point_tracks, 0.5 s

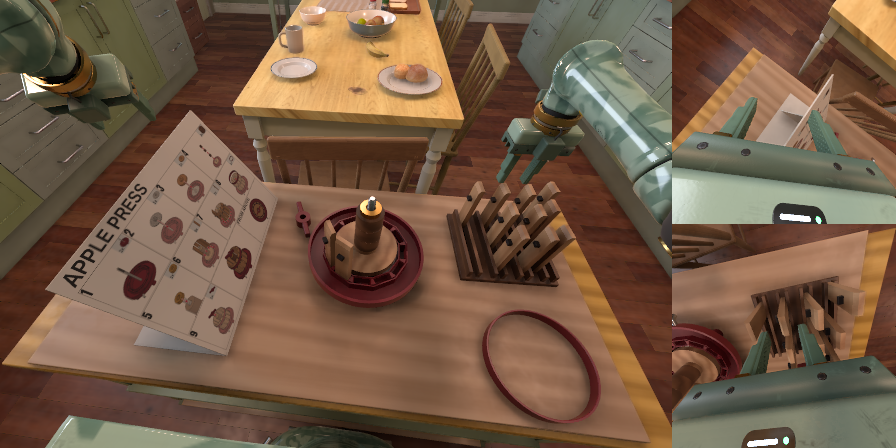R 378 -101 593, -2 62 78, 100 5 -2, 40. L -366 -184 480, -18 8 98, 95 -25 19, 72. Base. Head 7 52. Camera 597, 0 -62 -78
0: (547.9, 124.7, 0.499)
1: (499.0, 174.9, 0.593)
2: (527.4, 176.3, 0.592)
10: (69.3, 73.5, 0.362)
11: (150.9, 111.1, 0.489)
12: (92.2, 120.8, 0.471)
base: (0.000, 0.000, 0.000)
head: (0.118, 0.902)

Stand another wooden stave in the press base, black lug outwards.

0: (546.2, 125.6, 0.501)
1: (498.1, 175.3, 0.597)
2: (526.5, 176.5, 0.595)
10: (69.1, 73.6, 0.362)
11: (150.8, 111.1, 0.489)
12: (92.1, 120.8, 0.471)
